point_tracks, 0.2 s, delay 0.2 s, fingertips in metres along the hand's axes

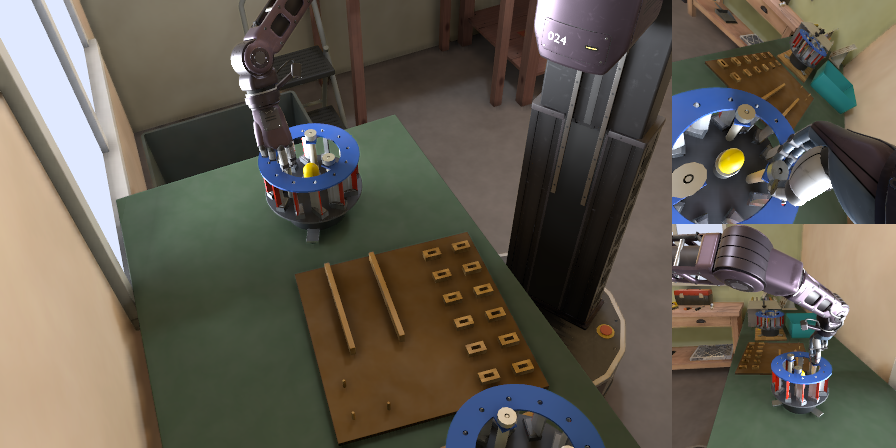R -100 -128 1255, 5 57 82, 32 77 -55, 18, tips 11 22 104, 20 52 105, 5 53 105, -8 34 49, -18 33 44. Base. Camera 1853, -9 -68 -73
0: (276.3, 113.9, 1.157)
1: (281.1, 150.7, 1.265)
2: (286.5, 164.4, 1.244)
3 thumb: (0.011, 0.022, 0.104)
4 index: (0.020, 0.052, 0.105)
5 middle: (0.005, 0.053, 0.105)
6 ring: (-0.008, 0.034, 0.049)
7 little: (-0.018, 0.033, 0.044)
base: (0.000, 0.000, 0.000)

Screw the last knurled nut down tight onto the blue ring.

0: (269.4, 113.8, 1.159)
1: (286.2, 153.2, 1.261)
2: (280.9, 161.7, 1.250)
3 thumb: (0.015, 0.038, 0.100)
4 index: (0.019, 0.043, 0.103)
5 middle: (0.005, 0.046, 0.103)
6 ring: (-0.009, 0.035, 0.047)
7 little: (-0.018, 0.035, 0.043)
